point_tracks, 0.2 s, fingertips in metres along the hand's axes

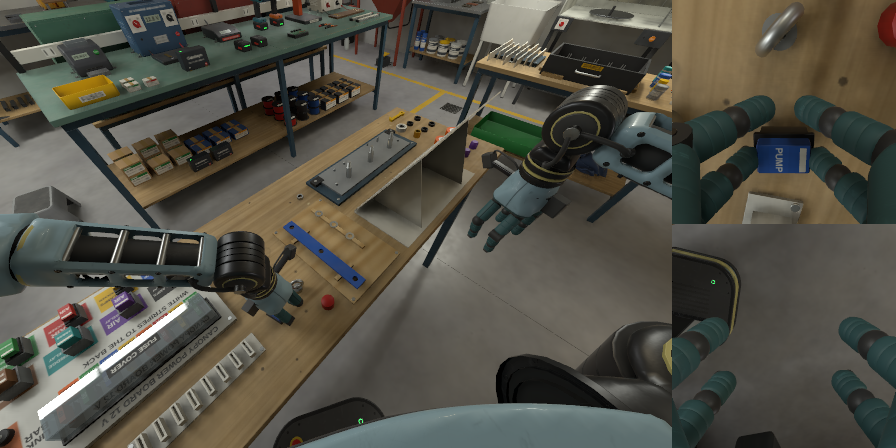R 305 13 484, 0 64 77, 87 -38 32, 62, tips 19 -39 131, 19 39 131, -19 39 131, -19 -39 131. L -118 172 542, 7 54 84, 86 39 -32, 10, tips 19 13 129, 19 -13 128, -19 -22 131, -19 23 131. Base. Head -16 50. Camera 1449, 0 -64 -77
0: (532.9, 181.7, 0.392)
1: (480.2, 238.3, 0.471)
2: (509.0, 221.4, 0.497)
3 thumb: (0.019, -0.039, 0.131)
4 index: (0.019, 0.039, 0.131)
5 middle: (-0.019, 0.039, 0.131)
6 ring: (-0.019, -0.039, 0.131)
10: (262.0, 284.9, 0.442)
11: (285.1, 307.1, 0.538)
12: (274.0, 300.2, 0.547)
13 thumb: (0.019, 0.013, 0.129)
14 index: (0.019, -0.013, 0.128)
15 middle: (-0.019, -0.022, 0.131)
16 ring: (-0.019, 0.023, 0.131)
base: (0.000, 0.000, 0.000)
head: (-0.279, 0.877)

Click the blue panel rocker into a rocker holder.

0: (533.0, 181.8, 0.392)
1: (480.1, 238.4, 0.471)
2: (509.1, 221.3, 0.498)
4 index: (0.019, 0.040, 0.131)
6 ring: (-0.019, -0.040, 0.130)
10: (256.0, 274.0, 0.412)
11: (282.2, 300.0, 0.508)
12: (269.2, 292.0, 0.518)
13 thumb: (0.019, 0.020, 0.131)
14 index: (0.019, -0.021, 0.131)
15 middle: (-0.019, -0.021, 0.131)
16 ring: (-0.019, 0.021, 0.131)
